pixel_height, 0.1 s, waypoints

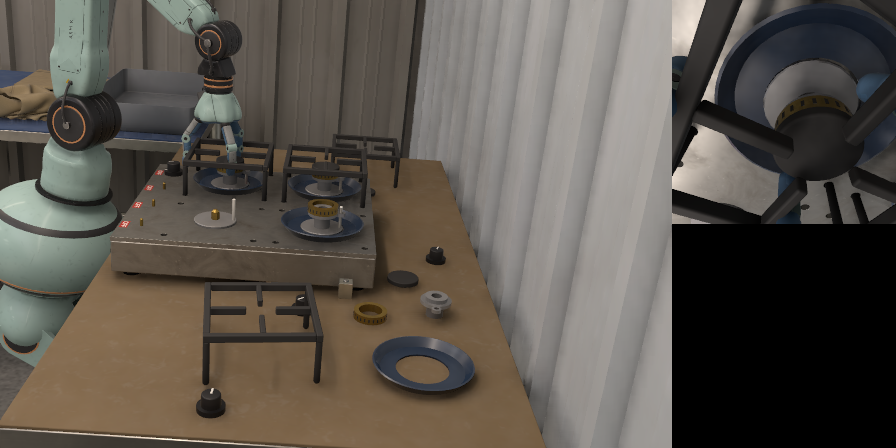R -211 529 1625, 1 100 0, 100 -1 -1, 101, tips 0 -65 150, 45 32 146, -45 32 146. Base. Camera 659, 3 37 93, 100 -7 0

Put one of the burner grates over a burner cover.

R217160130500500499482t500521502i505503500m495503500 B500500500
